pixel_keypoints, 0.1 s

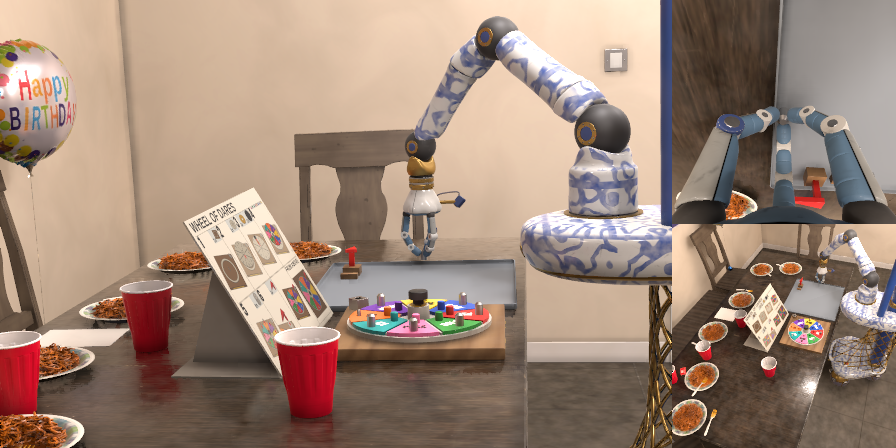R 210 62 2606, 4 99 16, -55 16 -82, 11, tips 0 -15 147, 11 7 146, -11 6 146. Base. Camera 1292, -5 -99 -16

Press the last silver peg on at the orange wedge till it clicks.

R583451494587523493583526496t500505498i495496497m505497497 B500500500
